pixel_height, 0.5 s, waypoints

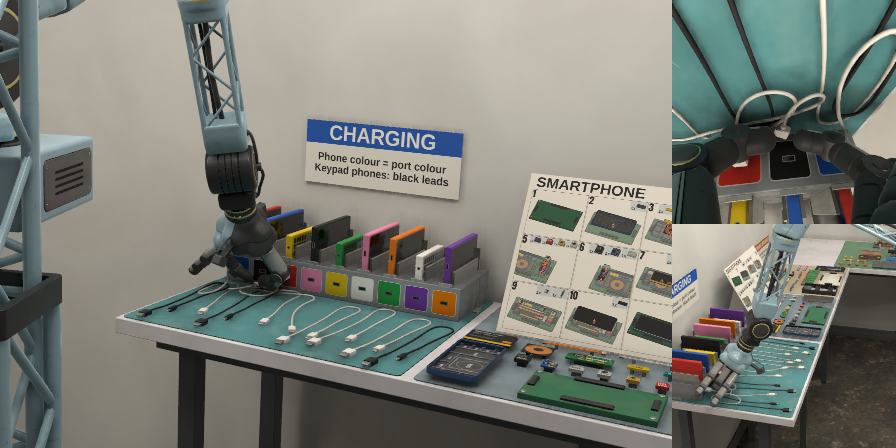R -131 479 1766, 14 86 49, -87 -13 47, 16, tips 0 -20 157, 30 125 157, 0 19 160, -30 122 160. Camera 495, 1 20 98, 100 -5 0

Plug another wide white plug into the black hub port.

R256281014499499499501t500498501i500500500m500500500r500504496
